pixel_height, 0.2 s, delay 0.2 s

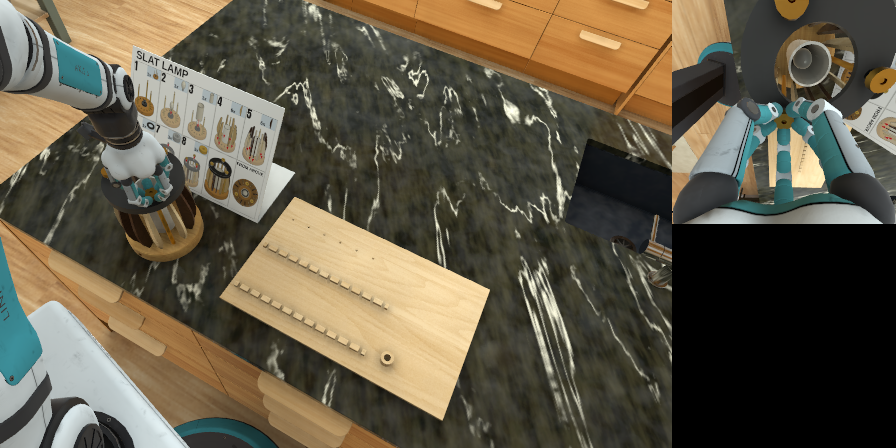R -317 723 540, 1 100 0, 98 -1 19, 19, tips 0 -17 147, 17 -5 147, 10 14 147, -11 15 147, -17 -5 146. Base. Camera 954, 6 83 55, 100 -7 0

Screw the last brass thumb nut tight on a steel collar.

R149191230500599500485t500509495i490505495m494491494r507490494l511501495 B500500500
